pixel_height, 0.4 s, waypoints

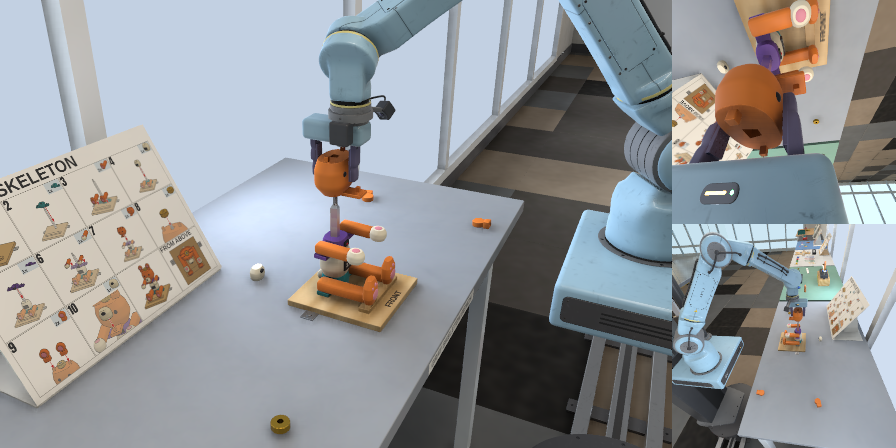R 22 370 939, 0 100 0, 89 0 -46, 55. Camera 599, 0 44 90, 100 0 0

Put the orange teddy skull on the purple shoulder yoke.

R349186205499500501490
